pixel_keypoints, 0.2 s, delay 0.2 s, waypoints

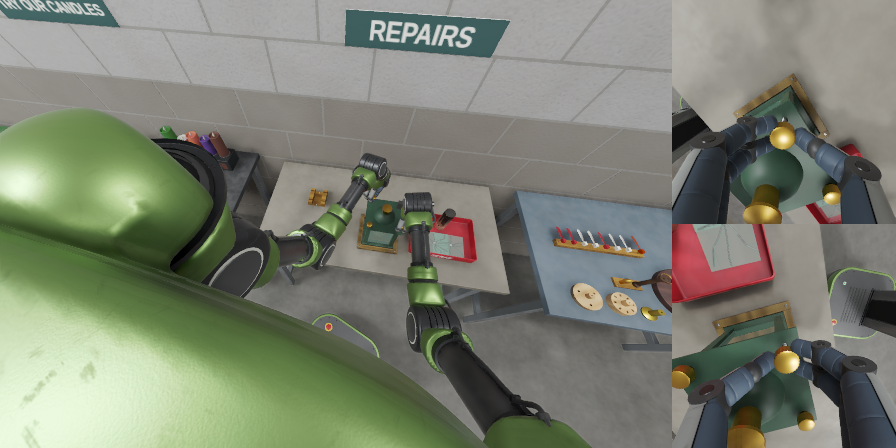R 264 5 905, -2 54 84, -32 79 -52, 14, tips 0 -16 145, 12 15 146, -12 16 146. L 163 -119 973, -5 52 85, 74 -56 38, 15, tips 0 17 145, 12 -15 145, -12 -15 146. Base. Camera 1018, 0 -48 -88

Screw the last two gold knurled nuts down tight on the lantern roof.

R572477513564499508563505516t500510496i500493498m500489496 L541432512538459508535462514t500490496i500507498m500509497 B500500500
